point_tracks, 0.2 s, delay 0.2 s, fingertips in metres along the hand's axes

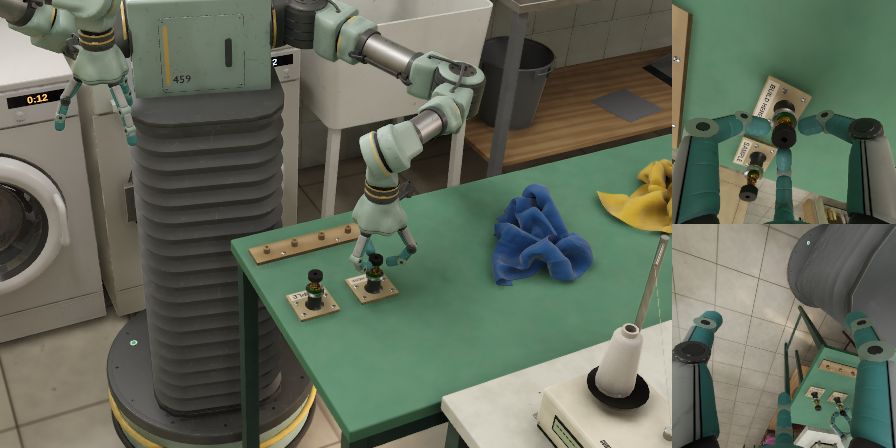R -415 -188 1696, -4 81 59, 97 -10 21, 142, tips 0 -82 147, 71 41 147, -71 41 147. L 72 70 1699, -4 80 59, 99 12 -9, 34, tips 0 25 133, 21 -12 132, -21 -12 132. Camera 1118, 4 -81 -59
0: (98.6, 58.8, 1.625)
1: (59.4, 122.6, 1.679)
2: (151.0, 115.8, 1.712)
3 thumb: (0.000, -0.082, 0.147)
4 index: (0.071, 0.041, 0.147)
5 middle: (-0.071, 0.041, 0.147)
10: (379.3, 208.0, 1.628)
11: (389.5, 263.6, 1.697)
12: (360.0, 260.0, 1.702)
13 thumb: (0.000, 0.025, 0.133)
14 index: (0.021, -0.012, 0.132)
15 middle: (-0.021, -0.012, 0.132)

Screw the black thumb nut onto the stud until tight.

0: (98.6, 58.8, 1.625)
1: (59.3, 122.6, 1.678)
2: (150.9, 115.8, 1.712)
10: (379.0, 208.3, 1.627)
11: (382.3, 256.7, 1.712)
12: (366.5, 267.7, 1.684)
13 thumb: (0.000, 0.019, 0.133)
14 index: (0.017, -0.010, 0.132)
15 middle: (-0.017, -0.010, 0.132)
